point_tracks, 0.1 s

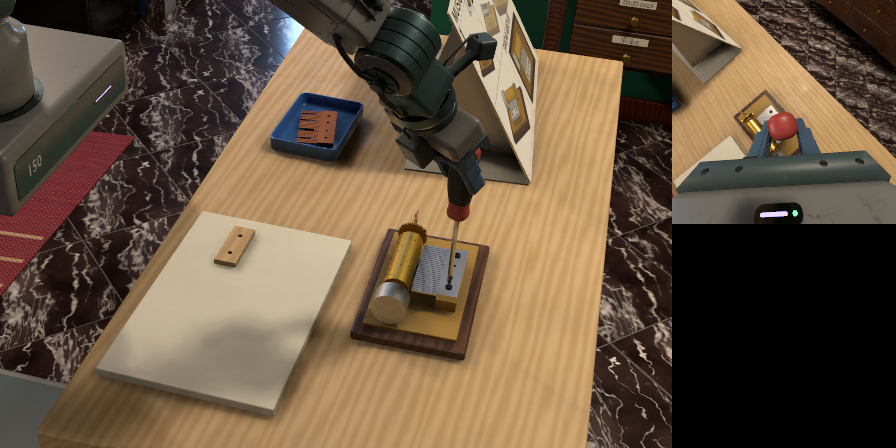R 145 -58 1257, 37 51 77, 63 48 -62, 33. Base. Camera 898, 4 -81 -58
0: (428.5, 111.7, 1.164)
1: (444.6, 162.8, 1.273)
2: (476.4, 183.2, 1.241)
base: (0.000, 0.000, 0.000)

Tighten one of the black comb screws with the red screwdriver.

0: (428.6, 112.9, 1.166)
1: (454.3, 169.9, 1.266)
2: (466.4, 177.7, 1.253)
